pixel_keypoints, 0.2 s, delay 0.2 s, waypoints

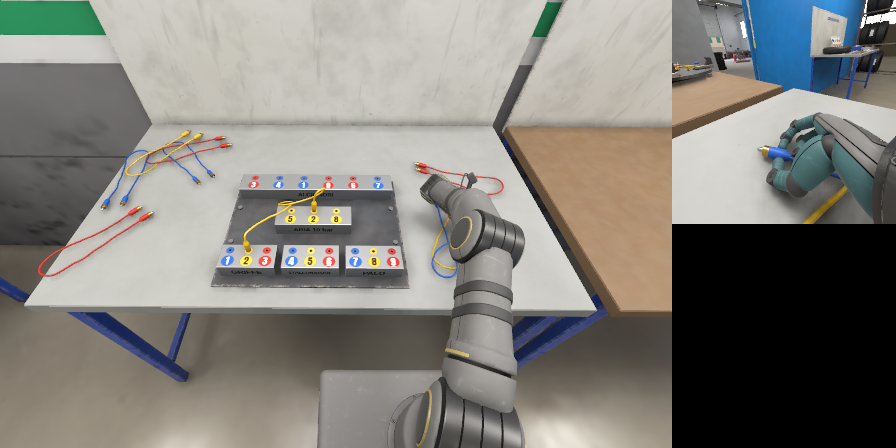R 430 19 834, 69 21 69, 38 71 -59, 4, tips 15 26 90, 19 47 91, 5 37 61. Base. Head 0 50. Camera 650, 0 -64 -77

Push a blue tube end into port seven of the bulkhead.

R642486477656498477660505483t500508497i498494497m500500497 B499500500
